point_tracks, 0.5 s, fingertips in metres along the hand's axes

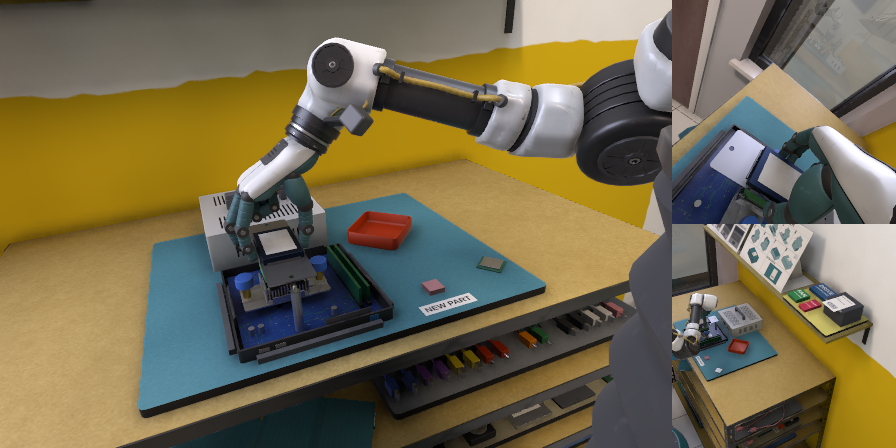R -80 27 554, 5 91 42, -94 18 -28, 54, tips 15 11 124, 23 80 126, 7 81 125, -10 41 57, -22 41 52. Base. Camera 356, -7 -90 -42
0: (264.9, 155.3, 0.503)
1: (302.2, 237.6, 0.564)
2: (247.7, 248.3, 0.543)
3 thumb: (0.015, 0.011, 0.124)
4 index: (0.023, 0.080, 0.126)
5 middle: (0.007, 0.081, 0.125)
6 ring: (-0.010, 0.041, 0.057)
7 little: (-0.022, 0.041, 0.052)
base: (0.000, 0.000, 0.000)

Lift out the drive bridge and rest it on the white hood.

0: (260.5, 134.6, 0.538)
1: (291.8, 217.5, 0.589)
2: (249.9, 219.8, 0.589)
3 thumb: (0.016, 0.027, 0.123)
4 index: (0.023, 0.072, 0.124)
5 middle: (0.006, 0.073, 0.123)
6 ring: (-0.011, 0.042, 0.056)
7 little: (-0.021, 0.041, 0.052)
